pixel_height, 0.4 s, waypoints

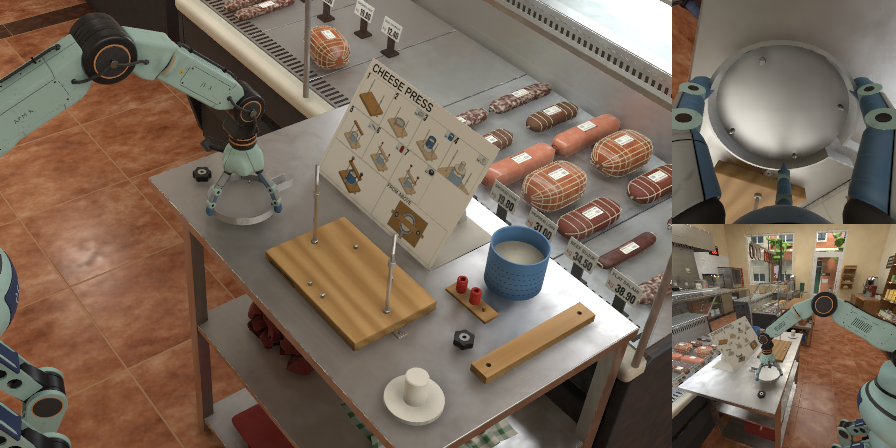R -148 1351 1670, -1 100 0, 80 1 60, 142, tips 0 -87 143, 73 41 144, -73 42 144. Base. Camera 1388, 3 65 76, 100 -4 0

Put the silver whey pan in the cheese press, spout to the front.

R222193075500452500497t500514505i481490506m518488506
